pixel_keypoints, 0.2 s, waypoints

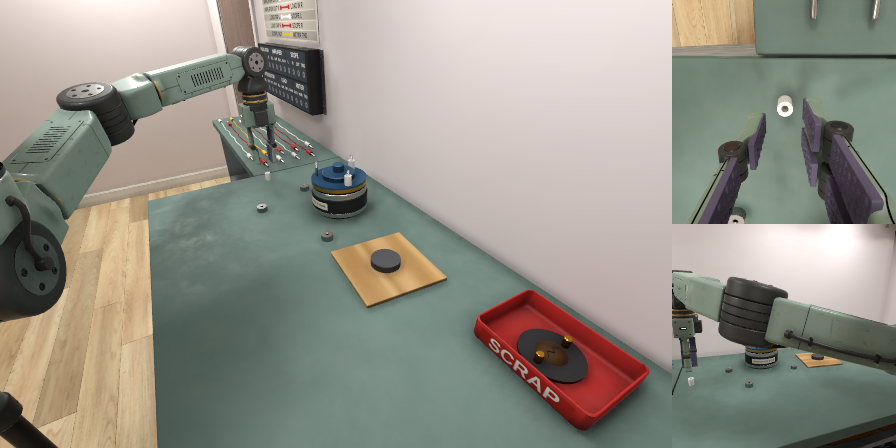R -207 -195 933, 4 84 54, 89 -27 37, 30. Base. Camera 403, -4 -84 -54

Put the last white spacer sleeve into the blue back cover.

R422339506421404505436399505 B500500501
